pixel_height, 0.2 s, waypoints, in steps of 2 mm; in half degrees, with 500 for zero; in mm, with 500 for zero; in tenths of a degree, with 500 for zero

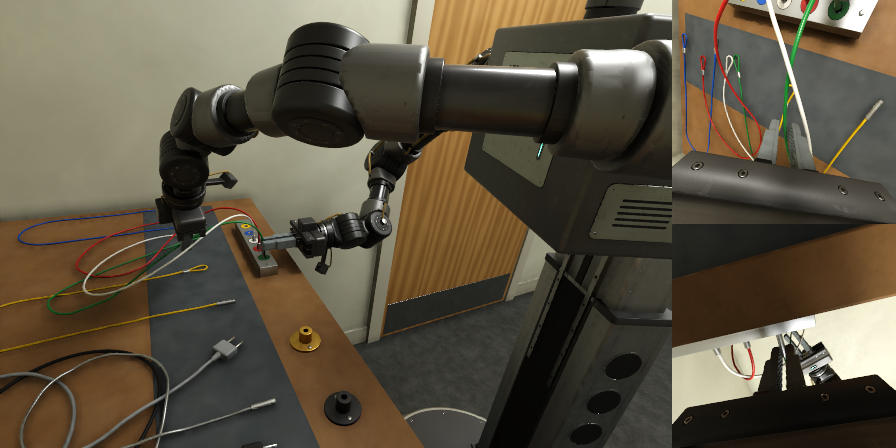R -124 408 733, -90 0 -44, 44 0 -90, 7. L -270 367 648, -22 91 36, 48 42 -77, 15. Base. Camera 1268, 3 43 90, 100 -8 0

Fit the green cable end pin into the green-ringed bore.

R266243430501500500493 L184241449499500500485 B500500499
